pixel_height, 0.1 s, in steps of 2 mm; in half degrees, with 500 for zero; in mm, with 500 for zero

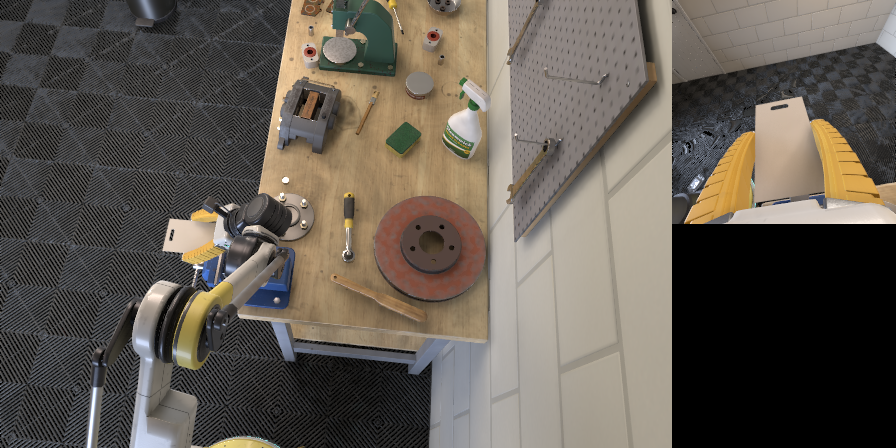R -312 1215 490, -74 67 8, 10 0 99, 78. Camera 2350, 1 92 40, 100 -1 0

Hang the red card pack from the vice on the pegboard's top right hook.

R190236571500500500497
